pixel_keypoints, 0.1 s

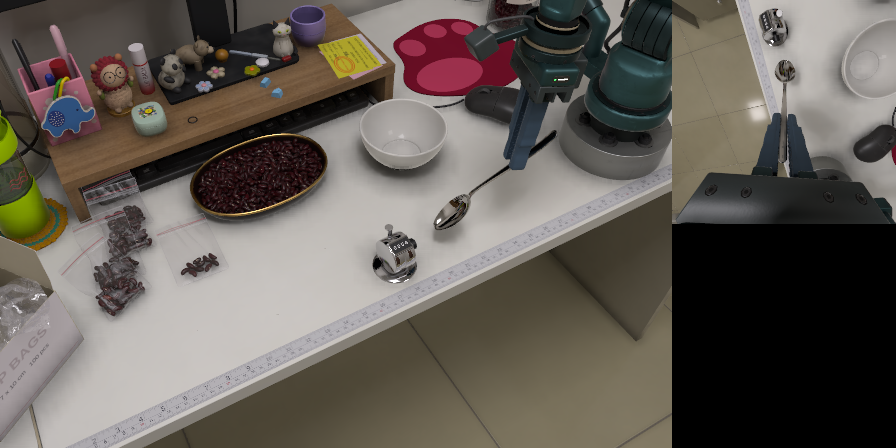R 215 -83 781, -6 72 69, -15 -69 71, 9. Camera 670, -2 -65 -76

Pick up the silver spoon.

R665247506638396493635384487
